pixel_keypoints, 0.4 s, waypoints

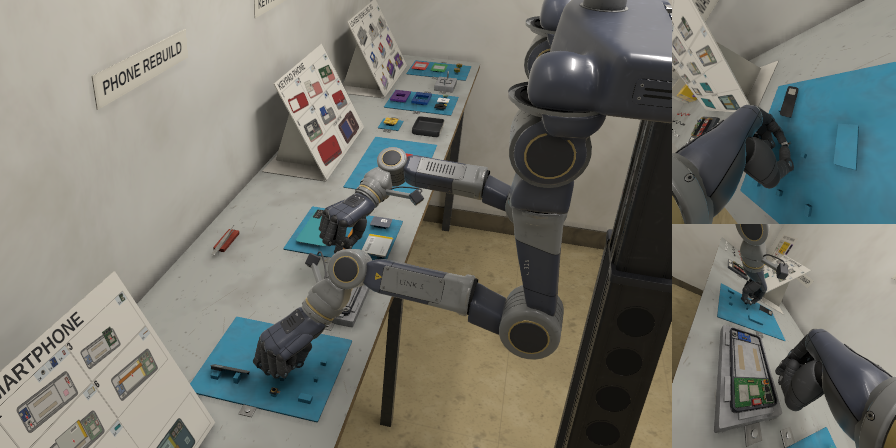R 2 68 1461, -30 93 19, -63 -4 -78, 0, tips 21 44 80, 18 47 124, 6 43 74, -10 41 66, -22 39 60. L -98 265 1222, -6 88 48, 92 -14 37, 0, tips 17 -36 106, 19 -54 107, 7 -44 70, -9 -41 62, -21 -40 56. Base. Camera 849, 2 -87 -49

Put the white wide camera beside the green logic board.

R518467500t500500501i500500499m500500500r500499501l500500501 L443637501449719500435716508t500499499i500501500m500500500r500500501l500500501 B500499500
